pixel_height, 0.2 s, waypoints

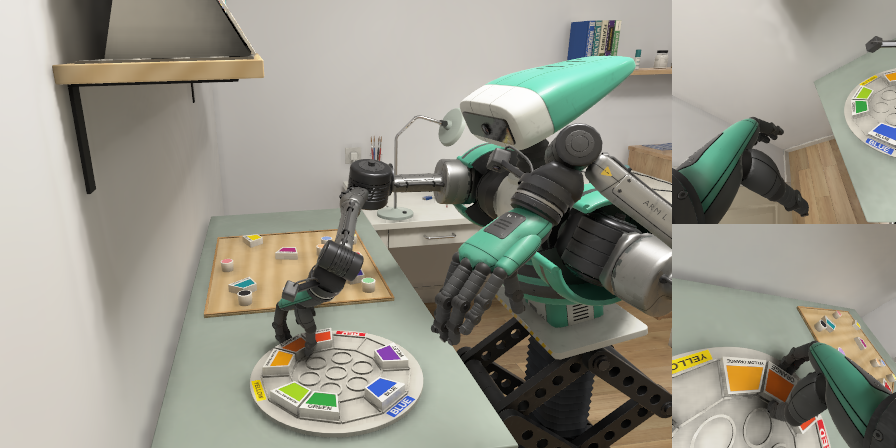R -88 540 897, 0 100 0, -74 0 67, 45, tips 15 16 124, 24 76 126, 6 76 125, -10 42 56, -22 42 51. L 170 315 581, 0 100 0, 91 0 42, 96, tips 15 12 123, 21 -106 124, 4 -106 125, -13 -107 122, -28 -104 102. Base. Camera 570, -1 32 95, 100 2 0

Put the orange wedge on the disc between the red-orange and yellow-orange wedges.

R295335047500500500510t500494500i500507500m500506500r500500503l500499503 L480314255 B500500500
